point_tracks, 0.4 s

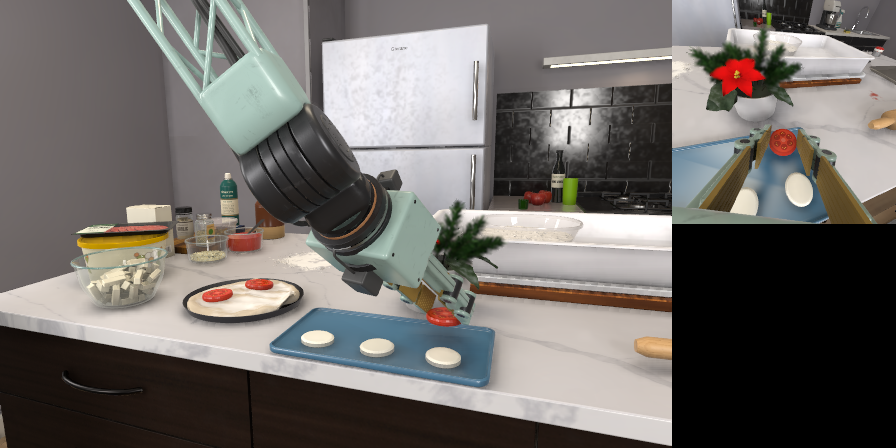R 153 114 652, 55 50 67, 73 10 -67, 51. Base. Camera 286, -2 -99 -17
0: (403.9, 265.5, 0.572)
1: (420.0, 296.9, 0.676)
2: (464.1, 307.5, 0.628)
base: (0.000, 0.000, 0.000)

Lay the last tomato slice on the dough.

0: (391.8, 254.3, 0.578)
1: (409.6, 287.3, 0.682)
2: (452.0, 297.1, 0.635)
